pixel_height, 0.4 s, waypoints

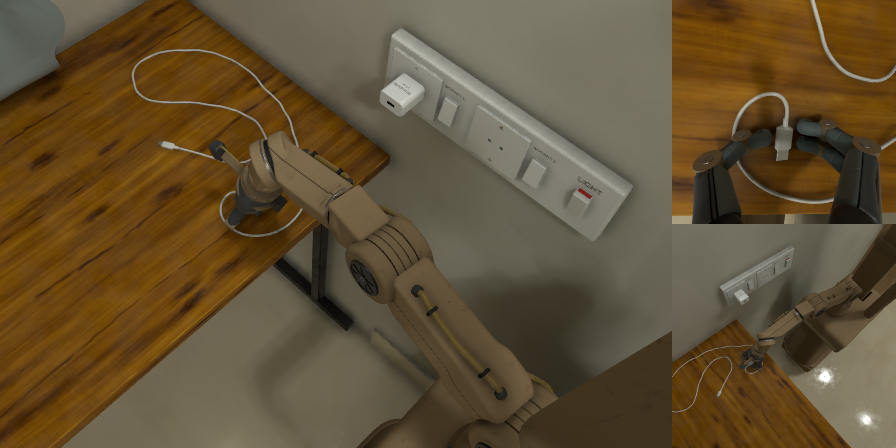R -98 930 600, -23 93 30, 58 -12 81, 22, tips 0 -18 108, 10 18 109, -10 18 109. Camera 932, 3 85 52, 100 -4 0

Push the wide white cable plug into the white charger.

R248205000500500500489t500503500i500493500m500494500
